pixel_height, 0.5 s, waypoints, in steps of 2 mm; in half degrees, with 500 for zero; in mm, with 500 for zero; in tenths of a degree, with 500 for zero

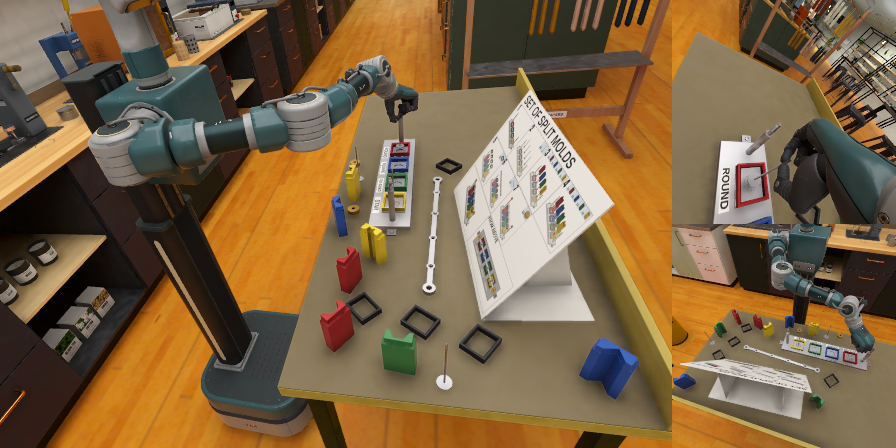R 121 511 1094, 7 99 8, 68 -11 73, 0, tips 17 37 106, 19 52 108, 7 44 70, -10 41 62, -21 40 56. Base. Camera 1481, -9 62 78, 99 14 0

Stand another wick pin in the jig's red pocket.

R400123480500500500500t500501499i500499499m500500500r500500500l501500500
